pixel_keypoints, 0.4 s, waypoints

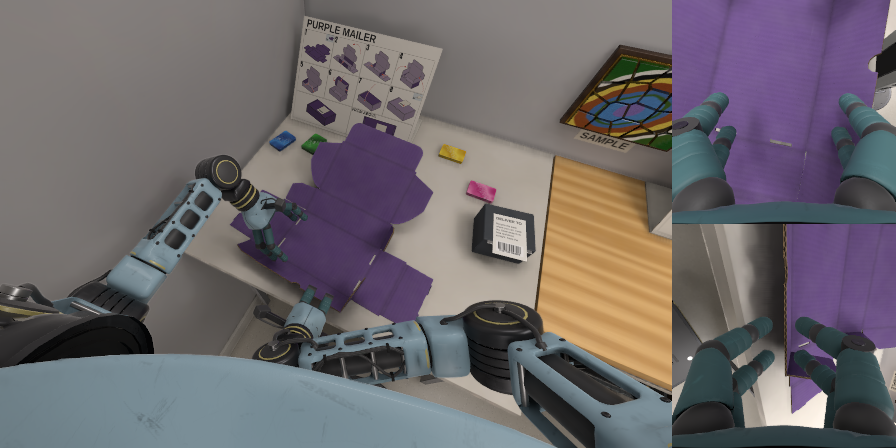R -44 172 626, 16 -16 97, 40 -89 -21, 20, tips 19 -18 131, 19 18 131, -19 18 131, -19 -18 131. L -116 29 713, 52 58 63, -35 81 -47, 100, tips 19 58 131, 19 -58 131, -19 -58 131, -19 58 131. Base. Head 13 59. Camera 1513, 0 -52 -86

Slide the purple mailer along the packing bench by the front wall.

R471650552482615540486603546t500511500i500491500m500492500r500508500 L415469507429550505459495501t500501500i500500501m500500500r500499500 B501500500
